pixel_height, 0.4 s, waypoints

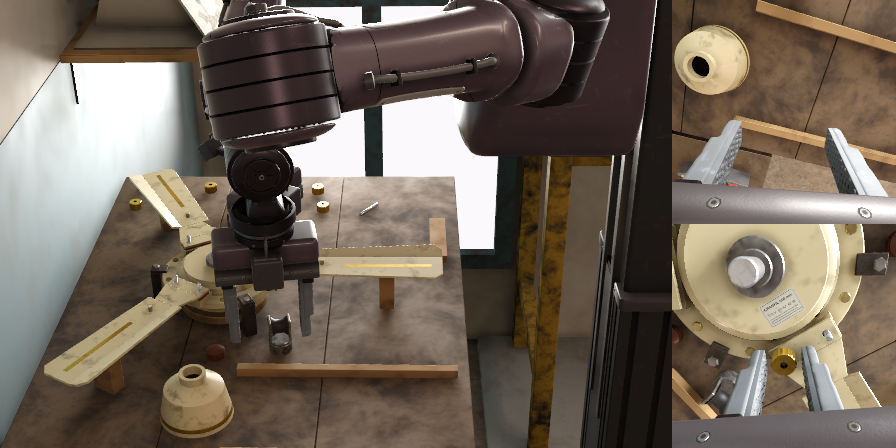R -112 783 1250, 0 100 0, 49 0 87, 28. L -96 719 1009, 0 100 1, 99 0 13, 67. Base. Camera 861, -2 50 86, 100 3 0

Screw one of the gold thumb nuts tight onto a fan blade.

R269259079500405500500 L269325142 B500500500
